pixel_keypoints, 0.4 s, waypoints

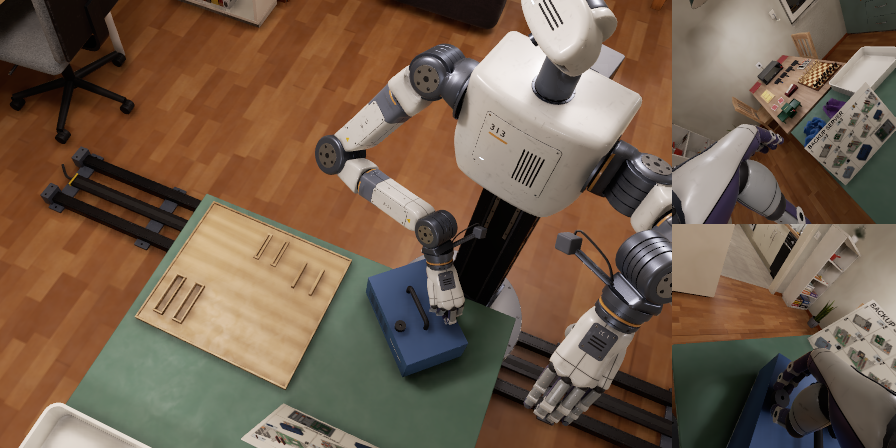R 260 200 1488, 0 56 83, 27 80 -53, 17, tips 15 30 124, 24 60 126, 6 63 126, -10 41 58, -21 39 53. L 314 214 912, -3 51 86, 62 -67 42, 96, tips 15 12 123, 21 -106 124, 4 -106 125, -13 -107 122, -28 -104 102. Base. Camera 1487, 3 -51 -86

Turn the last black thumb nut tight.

R616589500604613501612636499t500497500i500502500m500502500r500500501l500501500 L744675500733674500695766500 B500500500
